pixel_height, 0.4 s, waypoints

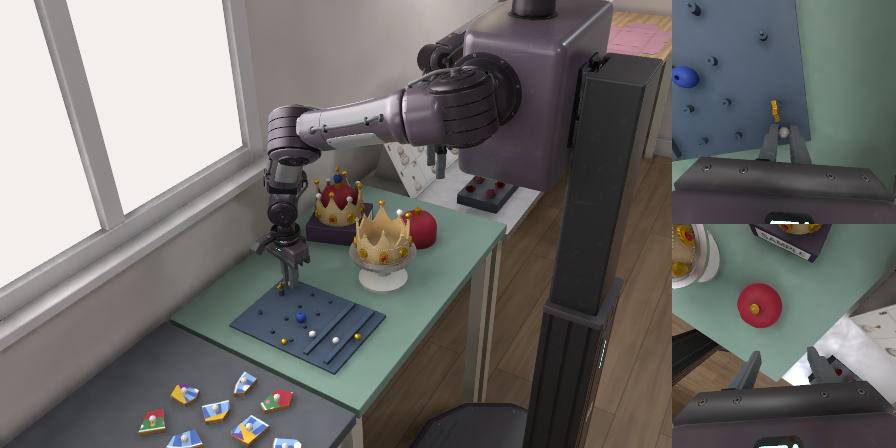R 219 785 1480, 0 100 0, -19 0 98, 66. L -158 944 1231, 0 100 0, -66 0 75, 15. Base. Camera 966, -3 54 84, 100 5 0

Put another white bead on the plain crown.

L290280022500500500497 B500500500
